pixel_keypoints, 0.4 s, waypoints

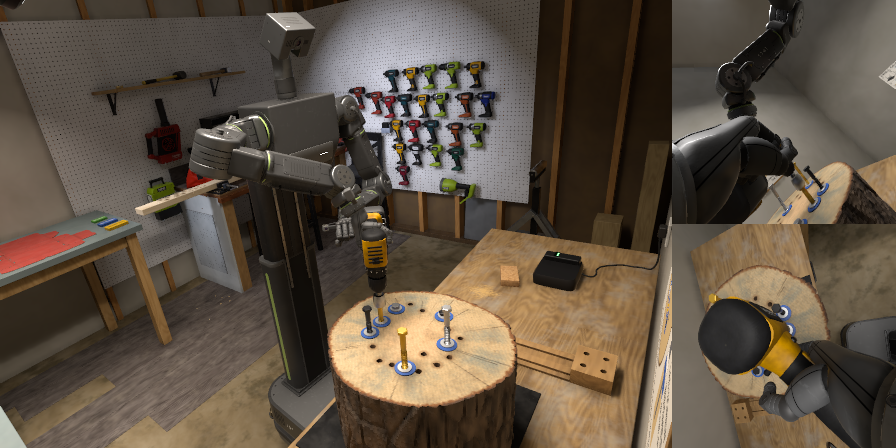R 131 52 978, 93 36 -11, -33 92 20, 5, tips 27 27 94, 20 54 85, 4 35 74, -8 29 69, -25 42 67. L 23 67 1117, 5 84 -53, 15 52 84, 0, tips 29 -55 86, 17 -35 54, 5 -34 54, -8 -32 49, -18 -31 45. Base. Camera 1566, -12 -92 -38

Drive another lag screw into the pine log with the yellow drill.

R506505502553527501550537500t498543478i495484459m499502467r499507469l506493469 L507485503509541503508536503t500499500i500500500m500500500r500500500l499499501 B500500500
